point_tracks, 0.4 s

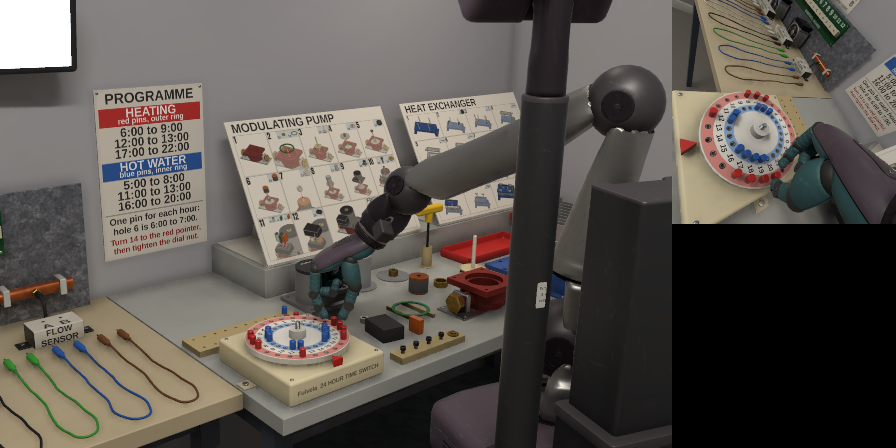R -4 143 1315, -1 96 28, -99 -6 15, 7, tips 15 31 124, 15 62 125, 7 43 71, -10 40 62, -22 40 56. Base. Camera 585, 1 -96 -28
0: (333.3, 240.8, 1.281)
1: (340.3, 311.1, 1.313)
2: (324.2, 309.9, 1.317)
3: (0.015, 0.031, 0.124)
4: (0.015, 0.062, 0.125)
5: (0.007, 0.043, 0.071)
6: (-0.010, 0.040, 0.062)
7: (-0.022, 0.040, 0.056)
base: (0.000, 0.000, 0.000)

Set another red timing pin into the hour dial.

0: (307.4, 217.9, 1.326)
1: (314.7, 286.9, 1.356)
2: (299.8, 285.0, 1.364)
5: (0.007, 0.044, 0.074)
6: (-0.010, 0.040, 0.065)
7: (-0.021, 0.040, 0.058)
